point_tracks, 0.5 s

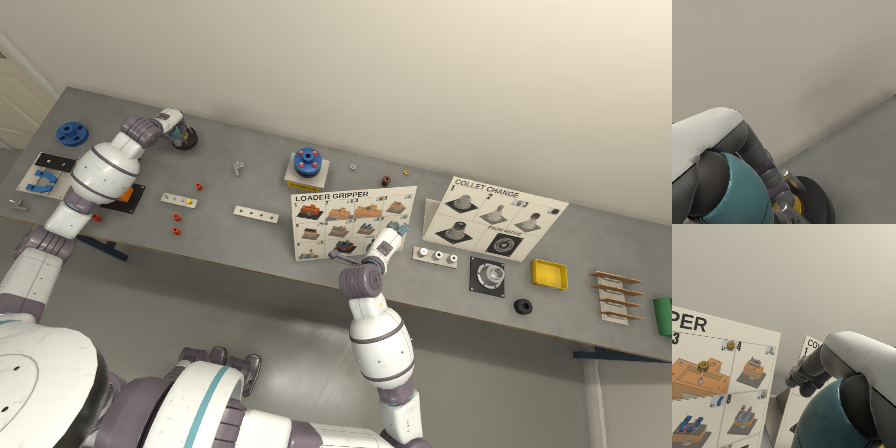R 149 62 987, 12 10 99, 67 -74 -1, 119, tips 21 -14 152, 30 130 154, 6 130 155. L -597 -344 1211, -15 22 96, -13 96 -24, 0, tips 23 -44 153, 25 -69 155, 9 -56 79. Base. Camera 1169, 11 -35 -93
0: (383.5, 241.4, 0.869)
1: (367.5, 259.2, 0.988)
2: (397.0, 226.3, 0.987)
3: (0.021, -0.014, 0.152)
4: (0.030, 0.130, 0.154)
5: (0.006, 0.130, 0.155)
10: (169.1, 116.9, 1.095)
11: (179.6, 136.2, 1.209)
12: (180.9, 131.6, 1.213)
13: (0.023, -0.044, 0.153)
14: (0.025, -0.069, 0.155)
15: (0.009, -0.056, 0.079)
base: (0.000, 0.000, 0.000)

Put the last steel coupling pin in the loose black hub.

3: (0.021, -0.013, 0.152)
10: (170.2, 119.1, 1.105)
11: (180.6, 138.1, 1.219)
12: (181.9, 133.5, 1.223)
13: (0.023, -0.053, 0.150)
14: (0.025, -0.061, 0.153)
